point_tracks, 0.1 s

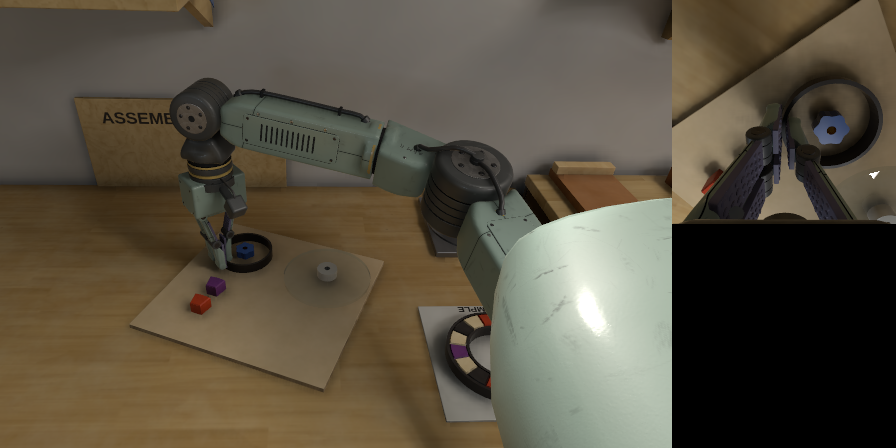R -187 47 818, -3 82 57, 80 -32 51, 3. Base. Camera 543, 3 -82 -57
0: (212.4, 188.2, 0.750)
1: (213.9, 254.2, 0.812)
2: (226.7, 249.3, 0.824)
base: (0.000, 0.000, 0.000)

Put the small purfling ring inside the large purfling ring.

0: (212.0, 185.2, 0.747)
1: (214.4, 251.5, 0.810)
2: (225.7, 247.1, 0.820)
